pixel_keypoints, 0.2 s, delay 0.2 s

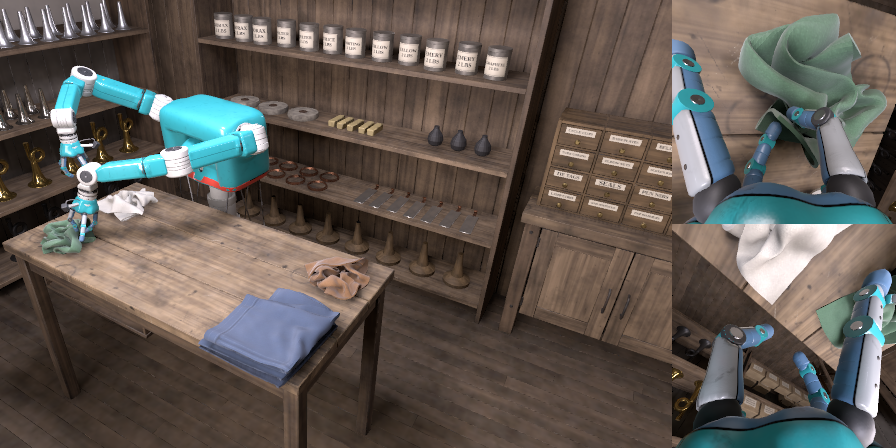R -989 -198 1887, -3 86 51, -51 42 -75, 35, tips 0 -24 123, 92 0 112, 0 24 123, -96 0 108. L -897 17 1741, -33 88 35, -86 -12 -49, 13, tips 0 13 123, 96 0 108, 0 -13 124, -97 0 108. Base. Camera 1774, 3 -86 -50

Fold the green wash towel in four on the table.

R235377500248419498237424502i504500496m500500500 L252461500244505502250507498t500492500i500500500m500510499r500500500 B500500500
